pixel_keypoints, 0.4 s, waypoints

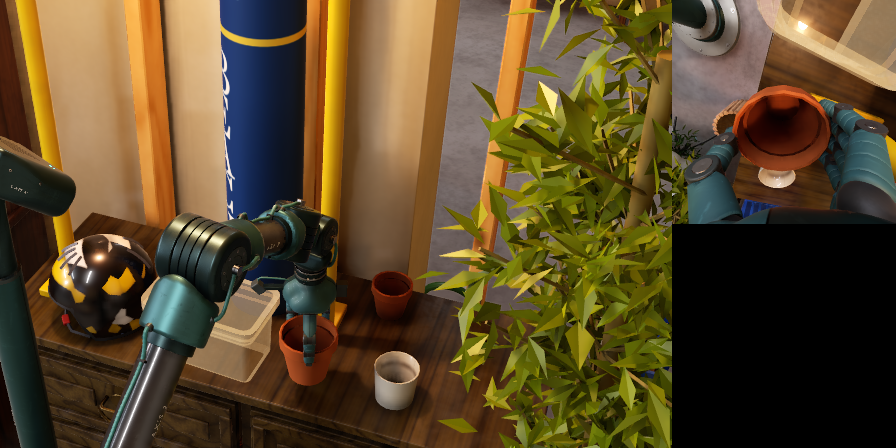R -53 211 1860, -4 80 60, -4 -60 80, 101, tips 0 -62 144, 35 46 147, 12 57 147, -12 57 147, -35 47 147. Camera 1437, 4 -80 -60

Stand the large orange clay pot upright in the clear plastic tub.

R463521466472624472452572463t500515502i500493500m500493501r500493501l500493500
